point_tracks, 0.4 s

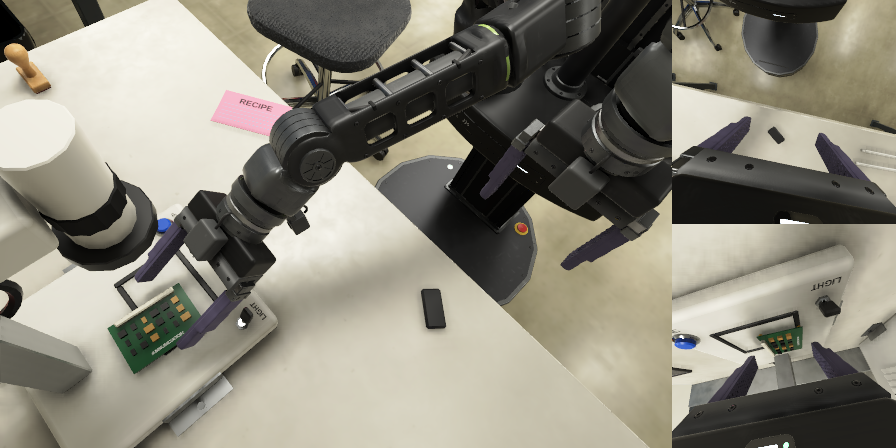R -206 99 518, -67 69 28, 62 72 -30, 92. L 230 -3 493, -9 44 89, 67 69 -27, 110. Camera 602, 9 -45 -89
0: (226.0, 237.5, 0.485)
1: (145.5, 269.4, 0.535)
2: (191.5, 340.4, 0.502)
10: (597.4, 161.6, 0.386)
11: (577.1, 259.9, 0.475)
12: (488.2, 183.8, 0.511)

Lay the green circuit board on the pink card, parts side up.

0: (229.8, 246.3, 0.509)
1: (146.8, 276.7, 0.550)
2: (191.6, 346.1, 0.516)
10: (597.5, 161.6, 0.386)
11: (577.2, 260.0, 0.475)
12: (488.2, 183.9, 0.511)
